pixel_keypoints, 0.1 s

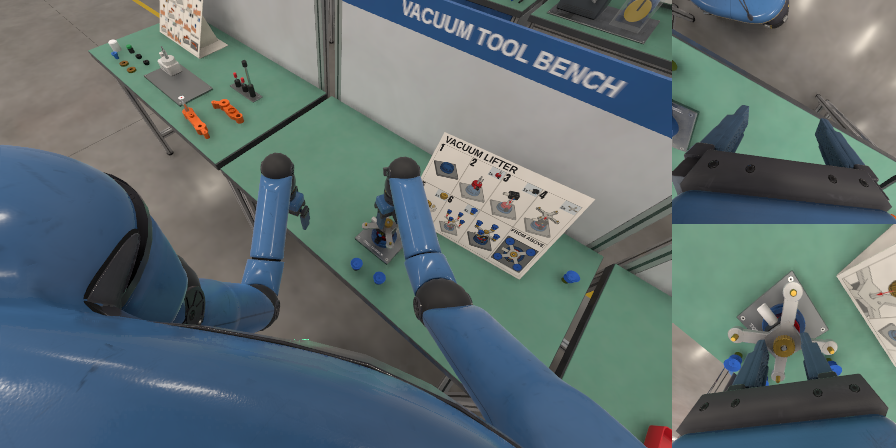R 162 -9 868, 0 52 86, 94 -30 18, 46. L -139 -17 863, 0 52 86, -92 -34 20, 94. Base. Camera 851, 0 -52 -86

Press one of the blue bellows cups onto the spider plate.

R558458492 B500500500
